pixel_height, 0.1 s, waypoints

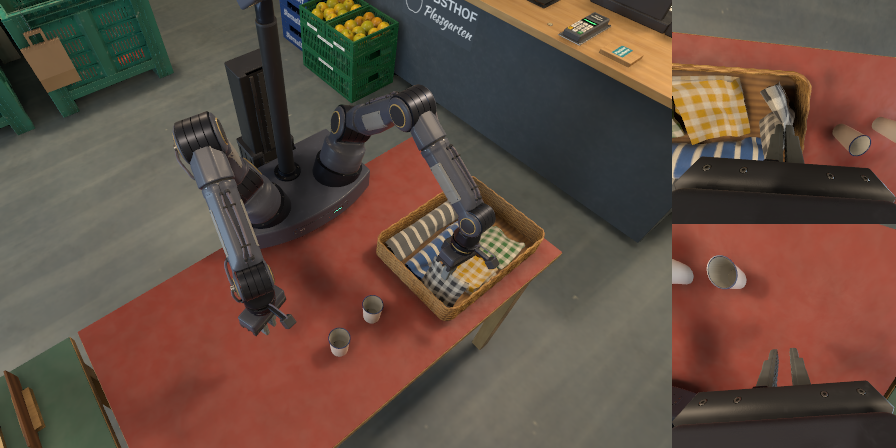R -177 1023 445, 0 100 -1, -56 0 -83, 16. L 298 1082 621, -15 98 -11, -79 -19 -58, 2. Base. Camera 1216, -1 80 59, 100 1 0

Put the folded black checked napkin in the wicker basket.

R267325193 L446274119499500501501 B500500500
